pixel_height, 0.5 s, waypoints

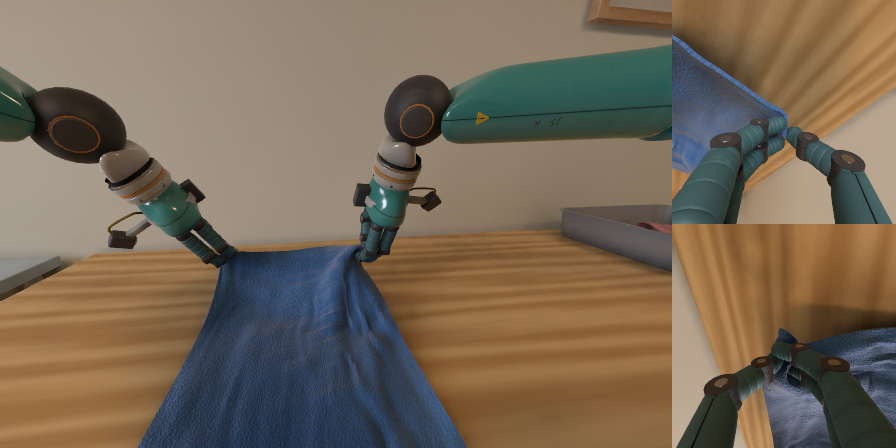R 54 168 390, -16 89 43, 12 44 -89, 0, tips 0 -8 145, 12 -4 143, -12 8 149. L -195 168 379, 29 81 50, -59 -26 76, 0, tips 0 10 147, 12 -5 147, -12 -6 148. Base. Head -9 17. Camera 260, 0 30 95, 100 0 0

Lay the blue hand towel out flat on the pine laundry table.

R363254073497500498500t500512494i500498498m500485493 L228256072497500502500t500484492i500512495m500513494 B500500500 E500500
